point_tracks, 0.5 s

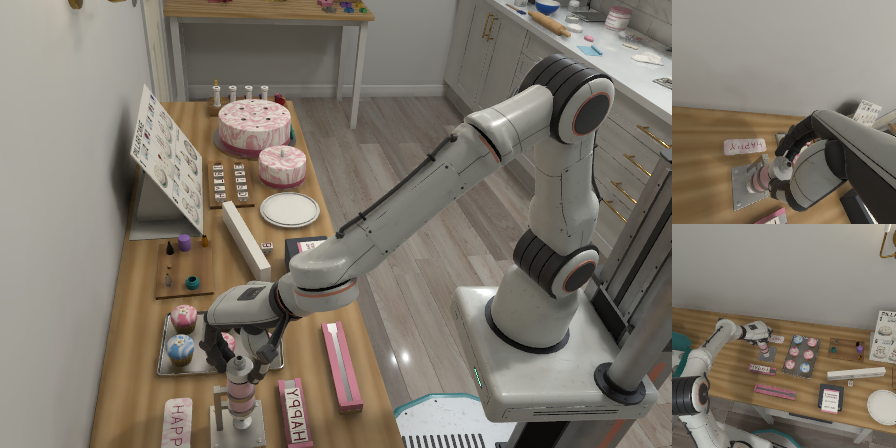R -165 242 901, -9 80 59, -87 -35 35, 38, tips 22 36 176, 34 95 178, 9 97 178, -15 61 79, -31 60 72. Base. Camera 1734, 8 -79 -60
0: (236.6, 316.0, 0.830)
1: (252.0, 372.9, 0.891)
2: (224.4, 357.7, 0.911)
3: (0.022, 0.036, 0.176)
4: (0.034, 0.095, 0.178)
5: (0.009, 0.097, 0.178)
6: (-0.015, 0.061, 0.079)
7: (-0.031, 0.060, 0.072)
base: (0.000, 0.000, 0.000)

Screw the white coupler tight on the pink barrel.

0: (235.4, 316.3, 0.830)
1: (237.0, 375.4, 0.885)
2: (236.1, 354.6, 0.919)
3: (0.025, 0.053, 0.172)
4: (0.033, 0.087, 0.176)
5: (0.009, 0.088, 0.175)
6: (-0.014, 0.060, 0.080)
7: (-0.030, 0.059, 0.073)
